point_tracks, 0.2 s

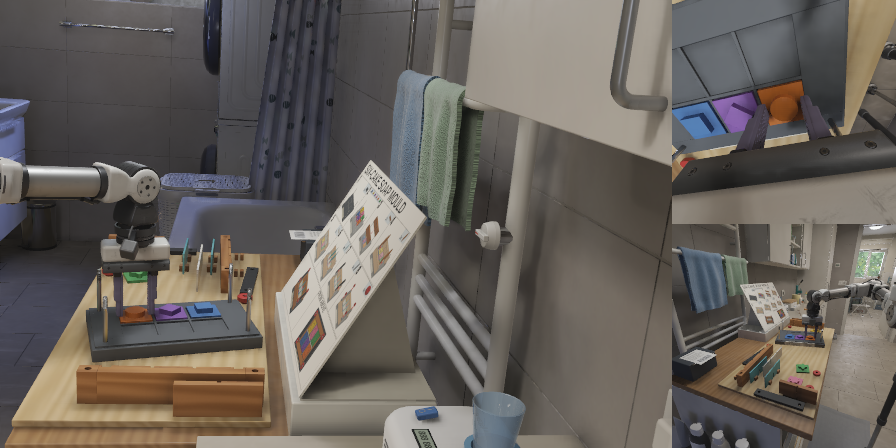R -353 147 1324, -7 96 25, -93 3 -36, 42. Camera 552, 7 -97 -25
0: (134.5, 241.0, 1.293)
1: (152.3, 305.3, 1.335)
2: (115.9, 307.7, 1.313)

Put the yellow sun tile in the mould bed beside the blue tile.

0: (134.7, 238.3, 1.292)
1: (154.0, 302.7, 1.334)
2: (114.5, 305.2, 1.310)
